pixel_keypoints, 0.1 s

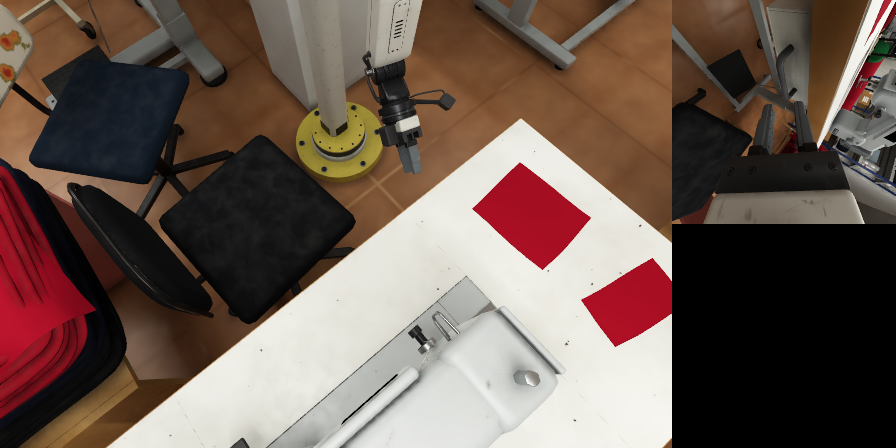R 146 -110 757, 30 91 28, 30 18 -94, 23. Camera 751, -8 -34 -94

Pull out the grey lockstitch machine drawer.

R561323508571414507583415508
